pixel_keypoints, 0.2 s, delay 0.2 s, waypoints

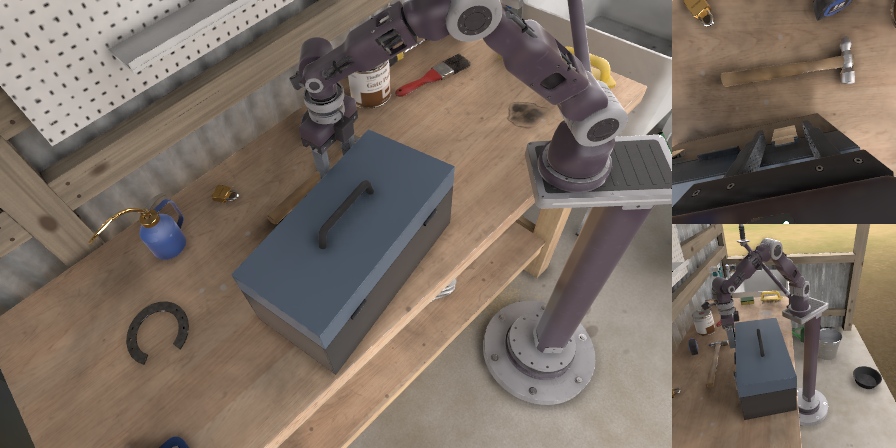R 4 -116 991, 14 58 80, 60 -69 39, 62. Camera 871, -14 -58 -81

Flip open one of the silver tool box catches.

R492347500494425507508401494
